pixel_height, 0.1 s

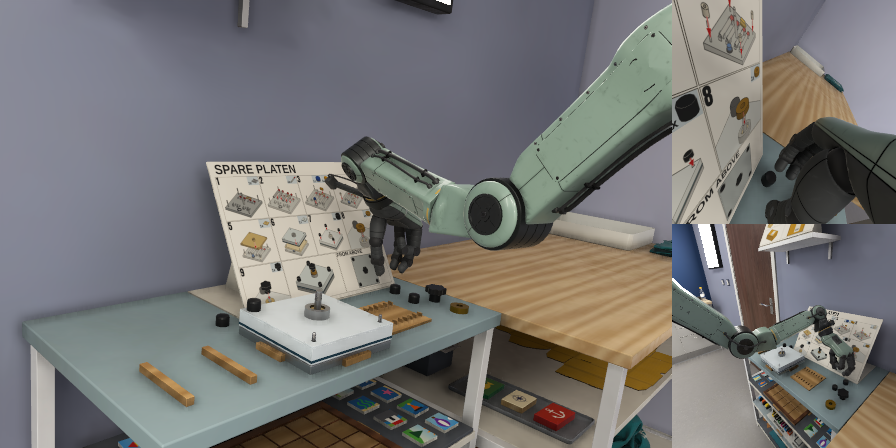R 144 310 1181, 3 100 2, 73 -3 68, 38, tips 19 28 148, 31 84 150, 8 85 149, -13 49 79. Base. Camera 377, 2 19 98, 100 -9 0

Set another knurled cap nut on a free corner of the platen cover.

R395268056501504500501t500500500i500500500m500500500r500500500 B500500500
